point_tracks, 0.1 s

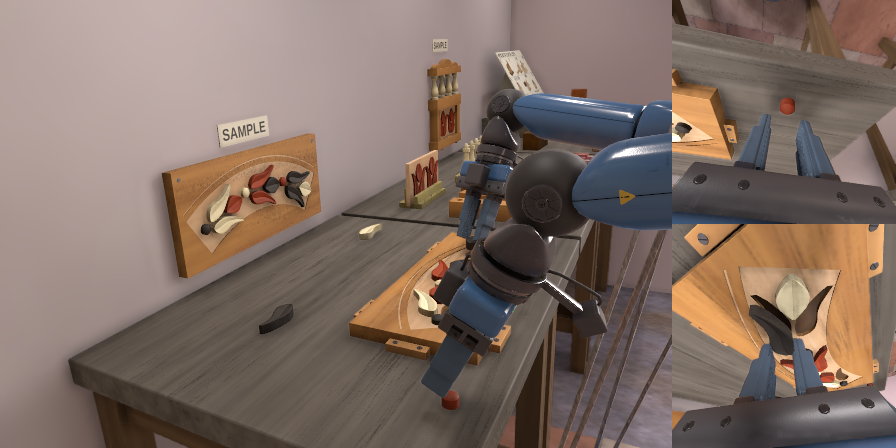R 240 17 929, -28 96 0, 63 19 -75, 24. L 116 156 567, -31 82 49, -51 29 -81, 32. Base. Camera 366, -7 -95 -30
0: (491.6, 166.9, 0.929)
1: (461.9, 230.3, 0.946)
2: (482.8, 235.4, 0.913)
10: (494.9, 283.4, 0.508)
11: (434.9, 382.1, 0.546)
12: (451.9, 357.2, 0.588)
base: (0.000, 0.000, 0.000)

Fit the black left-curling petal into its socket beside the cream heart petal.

0: (491.2, 168.2, 0.929)
1: (467.1, 232.9, 0.937)
2: (476.5, 235.2, 0.922)
10: (495.6, 286.7, 0.508)
11: (435.0, 384.7, 0.546)
12: (452.0, 359.5, 0.588)
